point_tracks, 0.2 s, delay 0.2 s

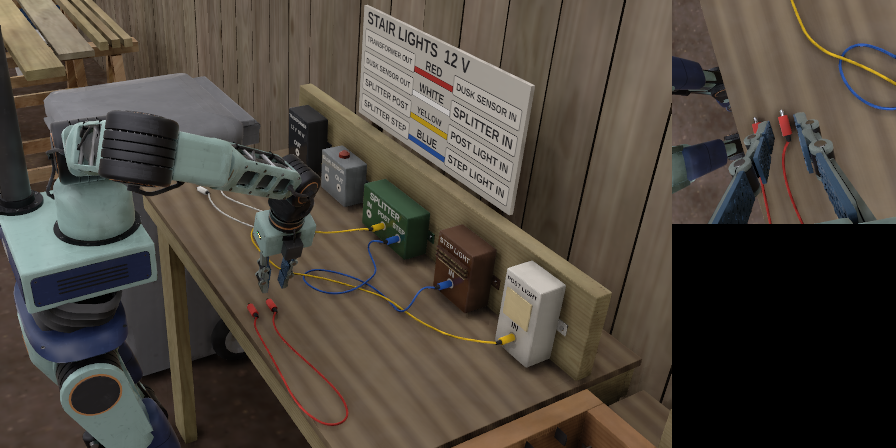R -119 107 1510, -18 64 75, 90 -20 39, 28. Base. Camera 1778, 3 -86 -51
0: (281.0, 239.7, 1.420)
1: (261.4, 281.5, 1.501)
2: (284.4, 275.7, 1.520)
base: (0.000, 0.000, 0.000)

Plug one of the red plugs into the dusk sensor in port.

0: (280.4, 261.8, 1.442)
1: (260.8, 301.9, 1.522)
2: (283.4, 295.8, 1.541)
